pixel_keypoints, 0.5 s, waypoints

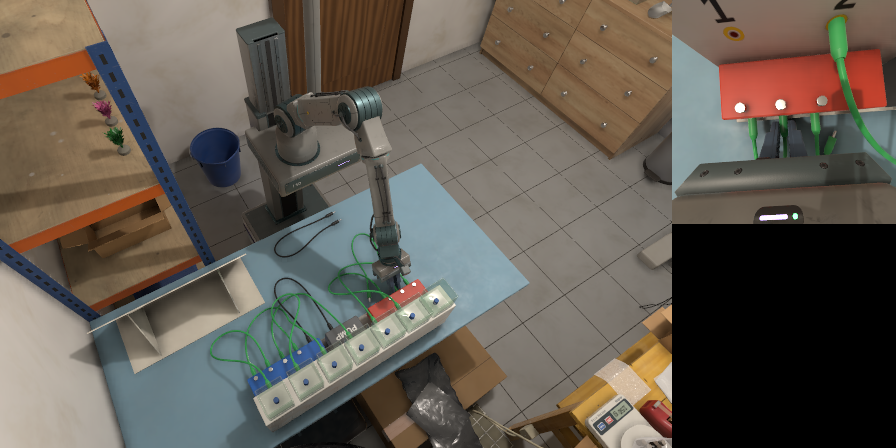R 186 199 1324, 19 77 60, -85 43 -29, 11. Base. Camera 1266, 2 -53 -84

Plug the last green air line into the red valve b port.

R553551501563587502551597498 B500500500
